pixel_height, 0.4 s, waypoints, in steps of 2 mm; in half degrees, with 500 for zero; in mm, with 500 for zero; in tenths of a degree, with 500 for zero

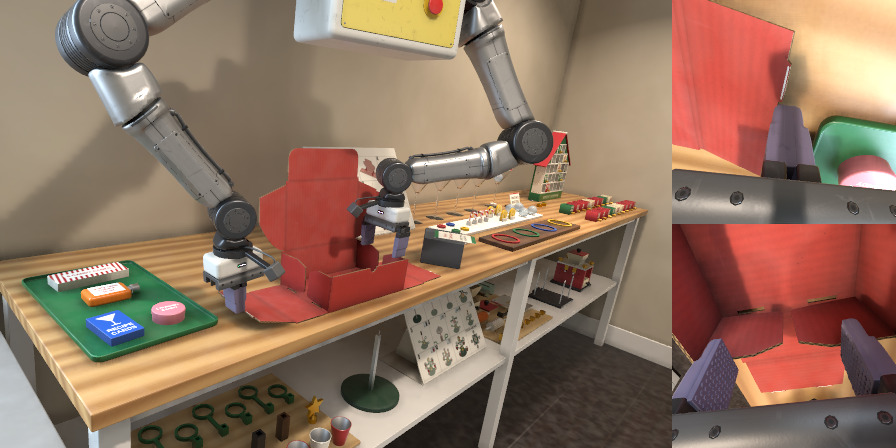R 151 333 1087, -1 100 1, -70 -1 72, 89. L -145 388 807, 7 99 7, -71 10 -70, 0. Base. Camera 1281, 3 26 97, 99 -11 0

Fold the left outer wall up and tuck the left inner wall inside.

R381249468498501498501 L245284462519500481500 B500500500
